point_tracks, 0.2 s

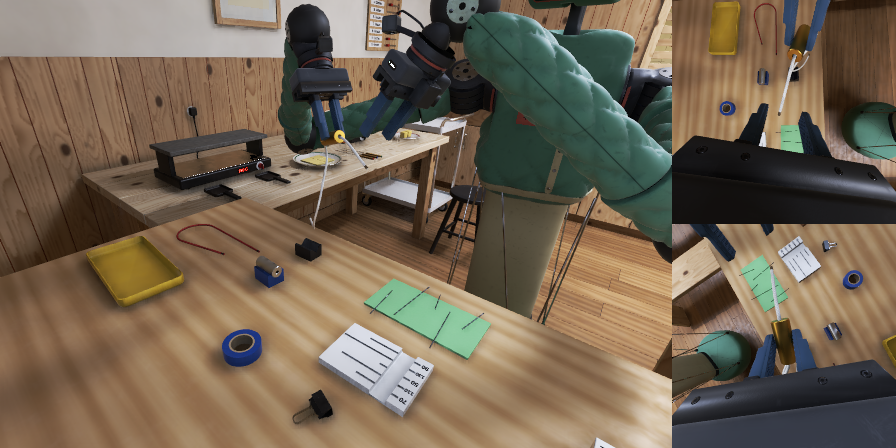R -8 -181 694, 23 97 0, -86 20 -46, 24. L 72 -159 593, -47 62 63, 77 -6 63, 44. Camera 447, 2 -90 -44
0: (317.0, 72.4, 0.694)
1: (340.6, 130.5, 0.705)
2: (321.2, 132.4, 0.684)
10: (422.0, 64.5, 0.518)
11: (390.4, 131.0, 0.613)
12: (364.0, 126.6, 0.573)

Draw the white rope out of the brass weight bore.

0: (317.0, 72.0, 0.694)
1: (335.4, 130.6, 0.699)
2: (326.6, 131.5, 0.690)
10: (421.8, 64.6, 0.518)
11: (390.2, 131.0, 0.613)
12: (363.9, 126.7, 0.573)
